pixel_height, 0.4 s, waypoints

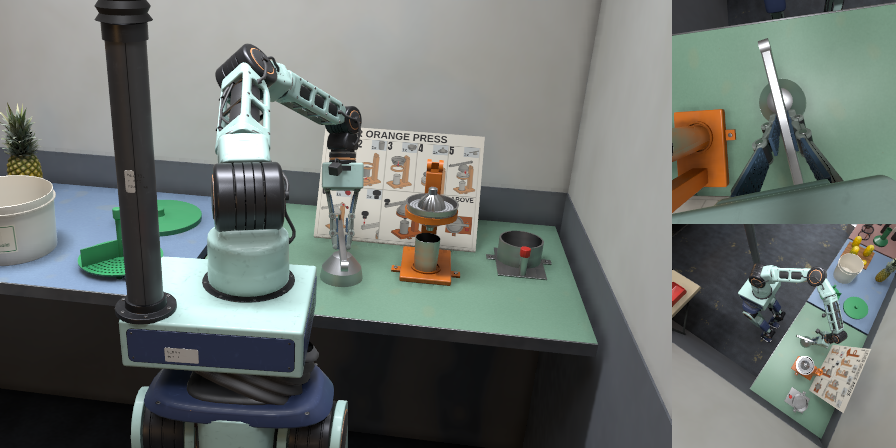R 38 694 1531, 2 94 -34, -100 1 -5, 16. Base. Camera 771, 1 39 92, 100 -4 0

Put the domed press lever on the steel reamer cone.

R341233095500501500484 B500500500
